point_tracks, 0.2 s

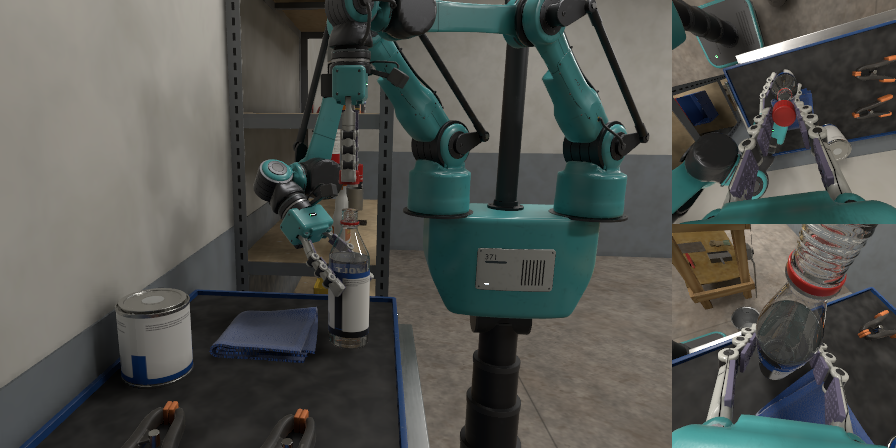R 25 98 849, 58 72 -39, -67 15 -73, 65. L 23 -94 812, 0 98 21, -12 21 -97, 33. Camera 390, 1 -98 -21
0: (310.7, 229.4, 0.895)
1: (364.3, 273.0, 0.880)
2: (332.8, 284.5, 0.818)
10: (349.6, 93.6, 0.786)
11: (347.4, 169.0, 0.786)
12: (350.3, 165.9, 0.837)

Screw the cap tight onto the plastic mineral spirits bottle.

0: (311.0, 229.3, 0.895)
1: (363.5, 273.4, 0.877)
2: (334.1, 284.0, 0.819)
10: (349.6, 93.7, 0.786)
11: (347.7, 168.8, 0.790)
12: (350.1, 166.3, 0.832)
